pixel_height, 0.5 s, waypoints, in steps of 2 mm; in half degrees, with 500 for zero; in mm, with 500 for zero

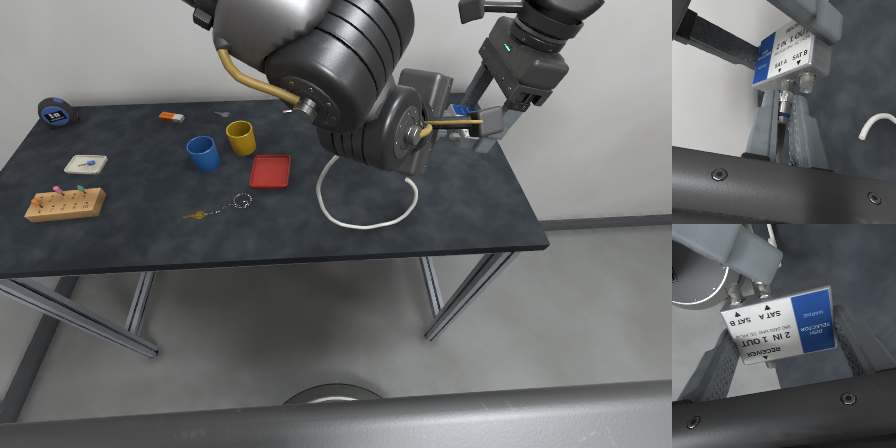R 202 299 381, -22 98 -2, -5 1 100, 74. L 146 291 370, 56 51 65, -17 84 -52, 10. Camera 1343, 0 82 57, 100 0 0

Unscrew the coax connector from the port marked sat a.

R474123522500500500490 L437124525381471492490
